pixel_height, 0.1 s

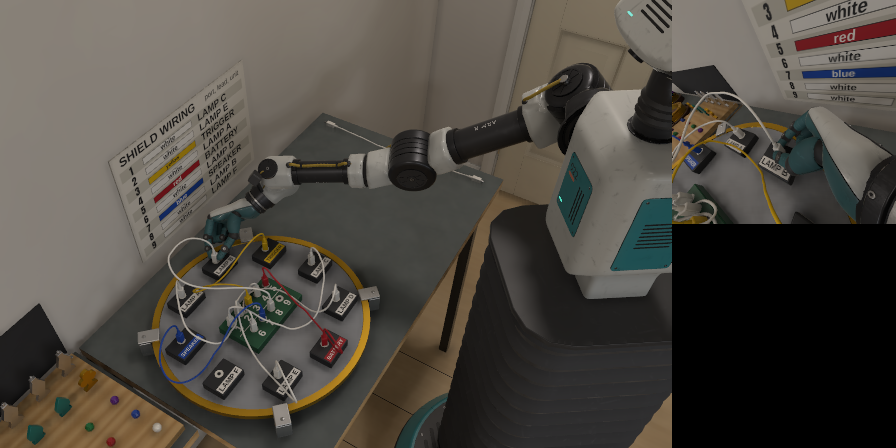R -266 1066 925, -22 58 -78, -95 7 32, 0, tips 17 37 124, 18 57 125, 6 45 63, -10 43 56, -22 42 51. Base. Camera 1142, 0 72 69, 100 0 0

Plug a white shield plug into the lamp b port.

R216253074500500498500t500502499i500498499m500500500r500500500l501499500 B500500500
